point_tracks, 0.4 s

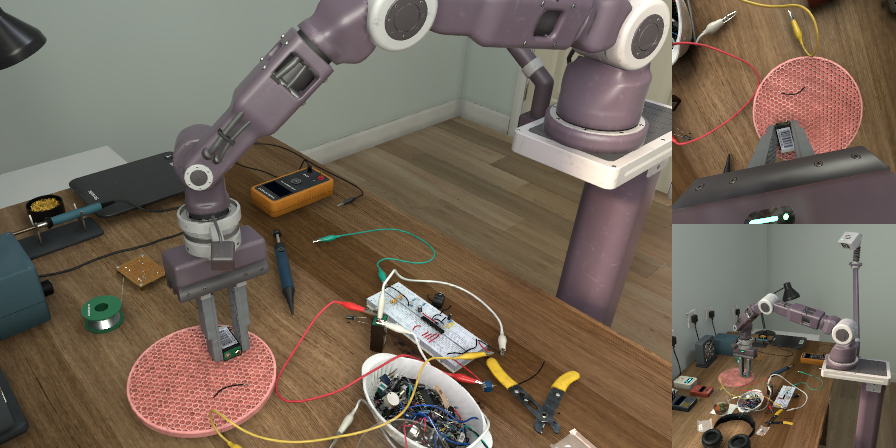R -136 150 772, 3 88 47, -84 28 -46, 25. Camera 563, 1 -85 -53
0: (215.4, 261.0, 0.716)
1: (243.6, 335.9, 0.783)
2: (210.7, 349.0, 0.762)

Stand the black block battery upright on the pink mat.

0: (215.8, 261.8, 0.717)
1: (256.5, 331.5, 0.791)
2: (198.1, 355.1, 0.754)
